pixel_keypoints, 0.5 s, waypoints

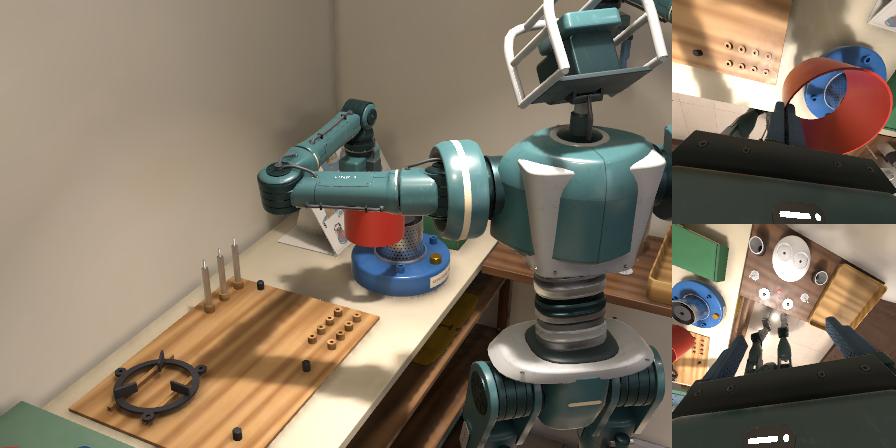R 610 -368 1939, 3 89 46, 99 -8 9, 110. L 55 -47 1865, 3 89 45, 49 -40 78, 2. Base. Camera 1101, -3 -89 -46

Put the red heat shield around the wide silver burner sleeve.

R765187500732267500785261500 L550360544551430542548434545 B500500500
